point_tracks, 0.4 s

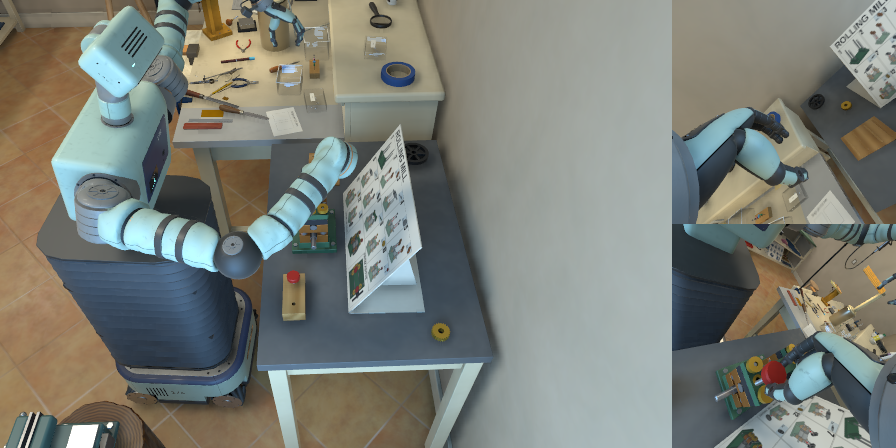R -56 -72 1245, 2 69 72, -49 -62 61, 16, tips 13 20 104, 13 59 105, 5 38 53. L -137 -505 1413, 0 65 76, -99 11 -9, 48, tips 13 -9 104, 17 -69 106, 4 -70 105. Base. Camera 1113, 0 -66 -75
0: (309.4, 154.7, 1.158)
1: (315.3, 197.8, 1.234)
2: (308.6, 189.2, 1.256)
3: (0.013, 0.020, 0.104)
4: (0.013, 0.059, 0.105)
5: (0.005, 0.038, 0.053)
10: (282.2, -1.4, 1.322)
11: (273.2, 42.2, 1.410)
12: (297.8, 40.4, 1.416)
13: (0.013, -0.009, 0.104)
14: (0.017, -0.069, 0.106)
15: (0.004, -0.070, 0.105)
base: (0.000, 0.000, 0.000)

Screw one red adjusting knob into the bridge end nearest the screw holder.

0: (312.0, 154.2, 1.168)
1: (314.8, 194.5, 1.250)
2: (310.9, 189.4, 1.262)
3: (0.014, 0.039, 0.099)
4: (0.015, 0.040, 0.099)
10: (282.2, -1.4, 1.322)
11: (273.2, 42.2, 1.409)
12: (297.8, 40.4, 1.416)
